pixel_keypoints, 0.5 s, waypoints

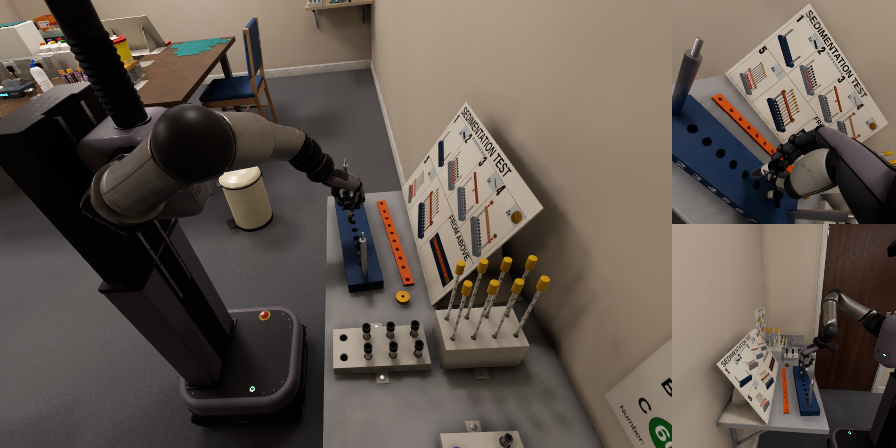R 30 -43 790, 9 74 67, 100 -7 -5, 7, tips 12 30 104, 21 51 105, 5 48 105, -8 36 47. Base. Camera 1437, -9 -73 -67

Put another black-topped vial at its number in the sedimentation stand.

R513421561512481555520481555t502511496i498492497m500497499r500500500 B500500500
